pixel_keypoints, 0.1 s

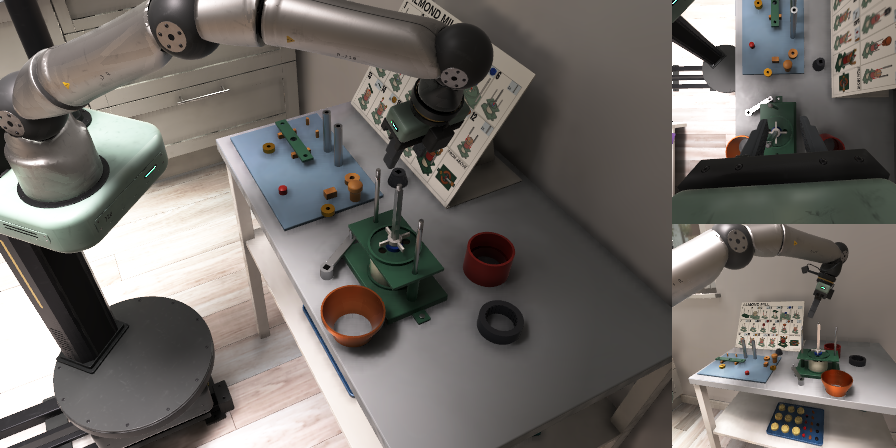R 108 -108 897, -19 42 89, 87 -36 35, 45. Camera 806, -1 -71 -71

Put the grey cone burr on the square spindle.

R587324518547388527584377517
